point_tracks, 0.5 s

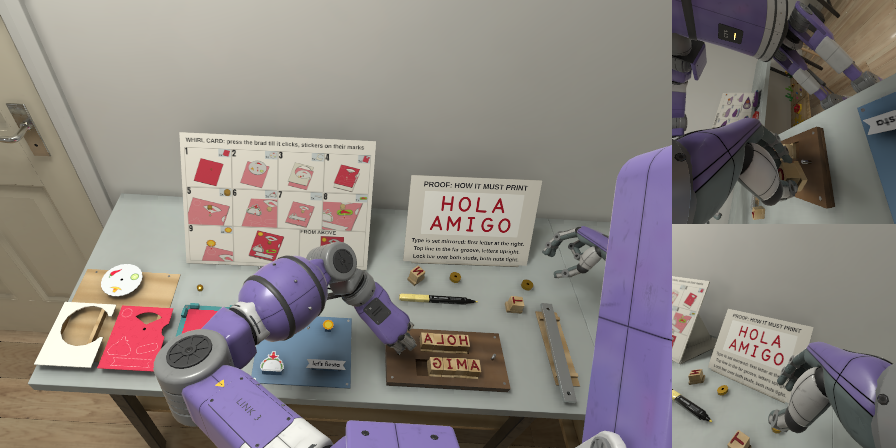R 459 79 985, -52 51 68, -9 -83 55, 36, tips 15 21 125, 24 72 125, 6 72 125, -10 41 66. L 120 211 919, 41 34 84, -56 -63 53, 21, tips 16 -28 124, 24 -65 125, 6 -64 125, -10 -43 56. Base. Camera 894, 5 -67 -74
0: (607.4, 232.2, 0.903)
1: (559.5, 272.8, 0.969)
2: (550.1, 249.2, 1.000)
3: (0.015, 0.021, 0.125)
4: (0.024, 0.072, 0.125)
5: (0.006, 0.072, 0.125)
6: (-0.010, 0.041, 0.066)
10: (375.4, 320.8, 0.817)
11: (389.7, 323.3, 0.930)
12: (403.1, 339.2, 0.908)
13: (0.016, -0.028, 0.124)
14: (0.024, -0.065, 0.125)
15: (0.006, -0.064, 0.125)
16: (-0.010, -0.043, 0.056)
base: (0.000, 0.000, 0.000)

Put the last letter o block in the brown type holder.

0: (607.7, 232.2, 0.903)
1: (559.7, 272.7, 0.969)
2: (550.4, 249.2, 1.000)
3: (0.015, 0.020, 0.125)
10: (394.6, 323.9, 0.821)
11: (420.5, 346.0, 0.906)
12: (422.0, 358.5, 0.888)
13: (0.017, -0.044, 0.120)
14: (0.023, -0.058, 0.123)
15: (0.006, -0.056, 0.122)
16: (-0.010, -0.042, 0.056)
